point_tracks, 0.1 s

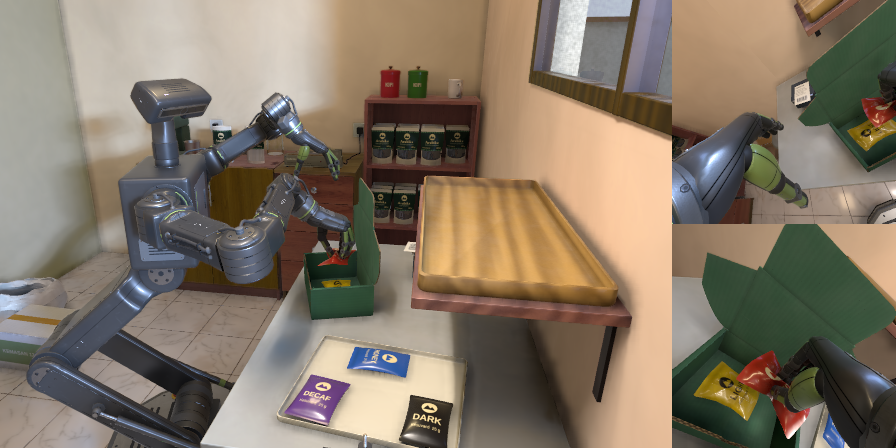R 8 72 1269, 16 91 38, 98 -20 7, 8, tips 17 29 124, 18 51 126, 4 53 125, -12 53 121, -28 49 109. L -60 -136 1430, 0 94 34, -99 4 -10, 96, tips 15 12 123, 21 -106 124, 4 -106 125, -13 -107 122, -28 -104 102. Base. Camera 636, 0 -94 -34
0: (330.4, 207.7, 1.224)
1: (332.5, 252.1, 1.268)
2: (343.4, 249.9, 1.270)
3: (0.017, 0.029, 0.124)
4: (0.018, 0.051, 0.126)
5: (0.004, 0.053, 0.125)
6: (-0.012, 0.053, 0.121)
7: (-0.028, 0.049, 0.109)
10: (313.7, 134.1, 1.389)
11: (294.1, 176.3, 1.424)
12: (334.2, 175.3, 1.436)
13: (0.015, 0.012, 0.123)
14: (0.021, -0.106, 0.124)
15: (0.004, -0.106, 0.125)
16: (-0.013, -0.107, 0.122)
17: (-0.028, -0.104, 0.102)
base: (0.000, 0.000, 0.000)

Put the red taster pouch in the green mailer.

0: (330.5, 209.3, 1.226)
1: (334.2, 253.2, 1.270)
2: (341.8, 251.7, 1.271)
3: (0.017, 0.049, 0.118)
4: (0.020, 0.037, 0.120)
5: (0.005, 0.049, 0.123)
6: (-0.012, 0.052, 0.121)
7: (-0.027, 0.049, 0.109)
10: (313.6, 134.1, 1.389)
11: (294.1, 176.3, 1.424)
12: (334.2, 175.2, 1.436)
